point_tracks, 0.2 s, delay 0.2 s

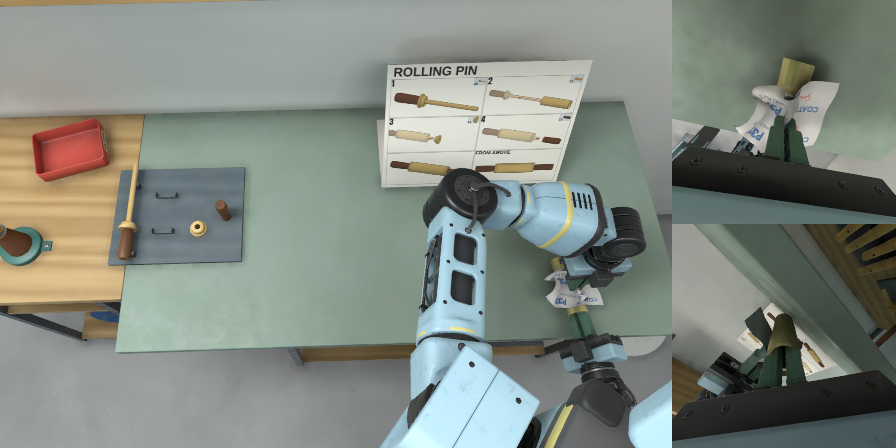R 509 181 1066, -7 -85 53, -54 48 69, 7. L 505 127 1061, 2 54 84, 100 -8 2, 3. Base. Camera 1097, 0 -37 -93
0: (595.1, 364.9, 1.003)
1: (581.2, 306.1, 1.056)
2: (570.1, 310.7, 1.075)
10: (598.8, 255.9, 0.960)
11: (580.5, 282.9, 1.061)
12: (569.4, 283.7, 1.061)
base: (0.000, 0.000, 0.000)

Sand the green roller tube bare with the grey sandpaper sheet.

0: (595.3, 363.9, 1.002)
1: (584.2, 304.0, 1.052)
2: (566.9, 311.3, 1.081)
10: (599.7, 262.3, 0.959)
11: (581.8, 289.1, 1.060)
12: (569.5, 290.1, 1.059)
